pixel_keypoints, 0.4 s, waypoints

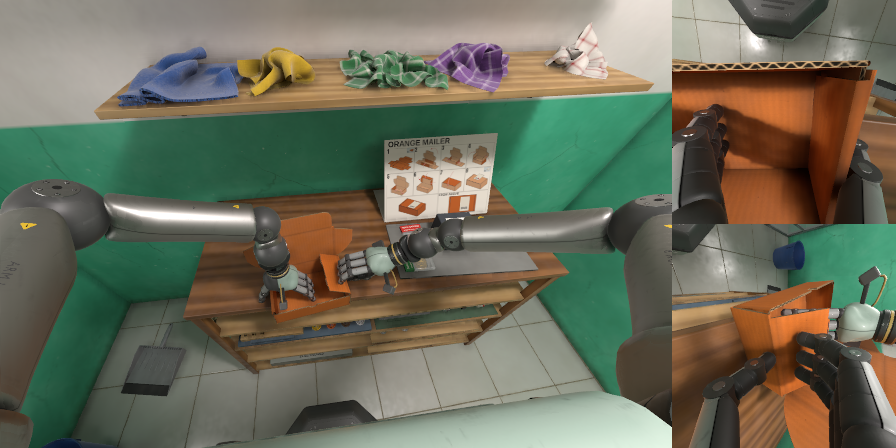R 31 148 706, -81 43 40, -58 -43 -70, 22, tips 0 -19 144, 23 23 146, 0 21 146, -23 19 146. L -146 212 736, 1 66 75, -99 13 -10, 126, tips 0 75 145, 23 -75 146, 0 -74 146, -23 -74 147. Base. Head -7 48. Camera 1506, 0 -67 -74

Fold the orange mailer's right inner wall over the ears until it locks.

R544552500514578508504571500t500499500i500500501m500501501r500501500 L446580510428614504474606508t500498501i500513505m500507503r500503501 B500500500
